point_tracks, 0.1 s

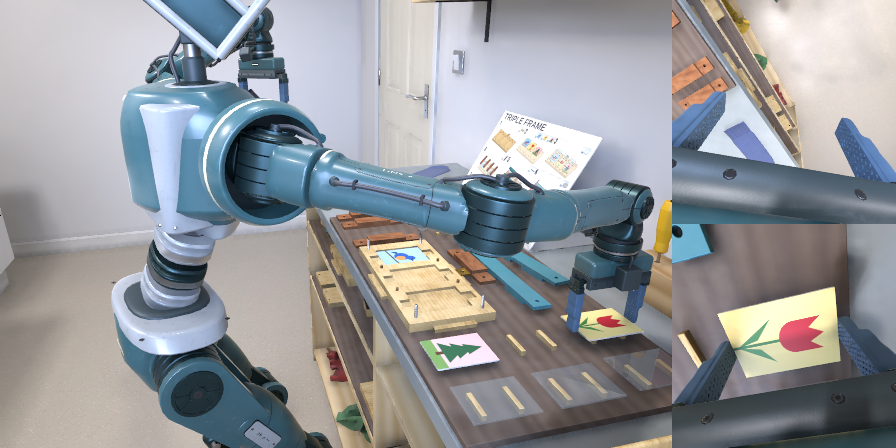R 451 160 856, 2 93 36, 98 -10 19, 101. L -181 -296 1287, 3 94 35, -87 -15 47, 110. Base. Camera 515, -2 -93 -36
0: (613.7, 253.3, 0.812)
1: (569.5, 322.7, 0.845)
2: (632.1, 313.0, 0.868)
10: (259.9, 57.1, 1.245)
11: (243.6, 105.6, 1.318)
12: (284.8, 107.8, 1.257)
base: (0.000, 0.000, 0.000)

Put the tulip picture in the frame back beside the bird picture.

0: (608.6, 236.1, 0.809)
1: (567.1, 306.1, 0.842)
2: (624.9, 297.5, 0.863)
10: (259.8, 57.1, 1.245)
11: (243.5, 105.6, 1.318)
12: (284.7, 107.7, 1.257)
